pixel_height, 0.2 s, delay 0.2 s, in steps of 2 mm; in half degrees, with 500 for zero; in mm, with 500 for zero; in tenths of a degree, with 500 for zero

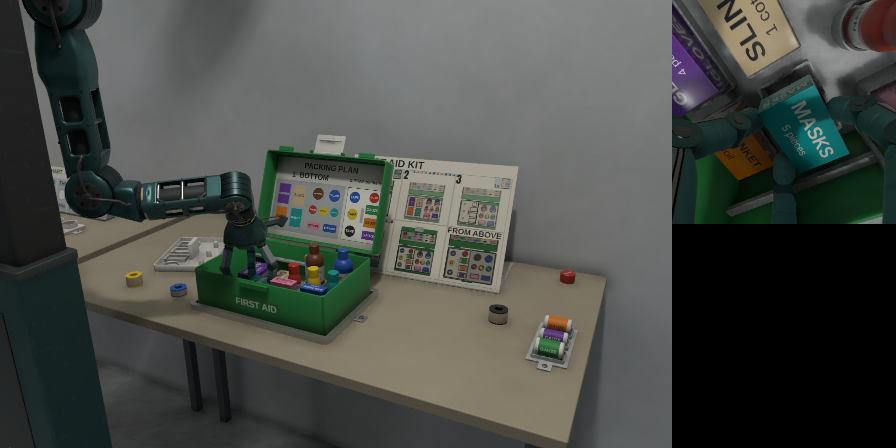R -204 530 1160, 2 100 5, 3 5 -100, 50, tips 0 -27 152, 39 23 153, -24 14 153. Base. Camera 1391, -1 33 94, 100 3 0

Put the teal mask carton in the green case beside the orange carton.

R251285422500500500485t500502499i495497499m503498499 B500500500
